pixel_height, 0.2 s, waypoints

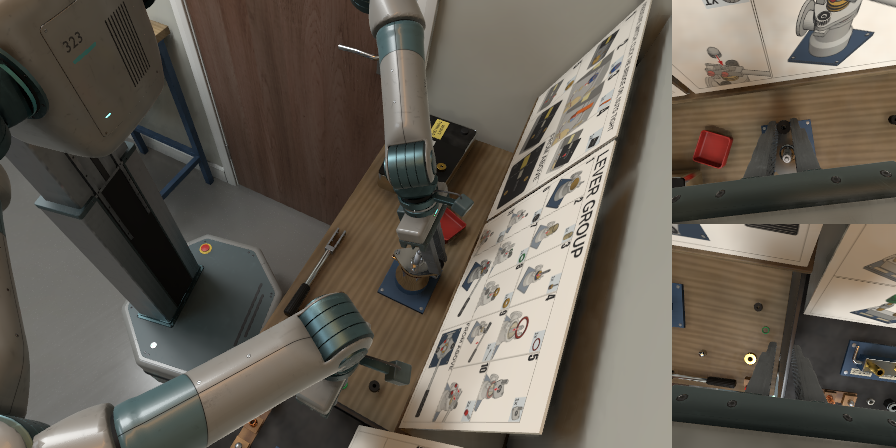R -2 737 176, 0 100 0, -48 0 -88, 24. L 204 774 429, 33 93 -18, -47 0 -88, 21. Base. Camera 903, 0 83 56, 100 0 0

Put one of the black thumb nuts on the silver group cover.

R334387166499500498500 L437261129500500500491 B500500500
